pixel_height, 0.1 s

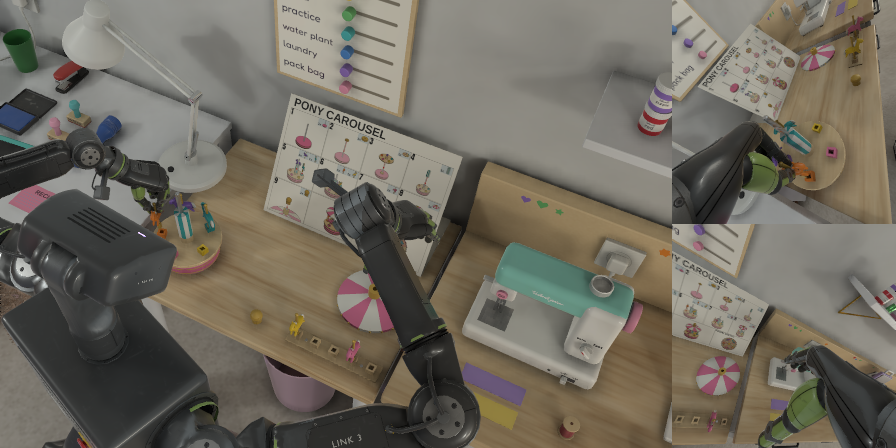R 124 968 720, 0 100 0, 72 0 69, 96, tips 15 -12 123, 21 106 124, 4 106 125, -13 107 122, -28 104 102. L -361 1223 1007, 0 100 0, -97 0 -26, 0, tips 15 -36 125, 17 -52 126, 6 -44 66, -10 -41 59, -21 -41 54. Base. Camera 1329, 2 78 62, 100 -3 0

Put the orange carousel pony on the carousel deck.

R392247361 L156209099498500498500t502490497i501505498m500500500r500501501l500500500 B500500500
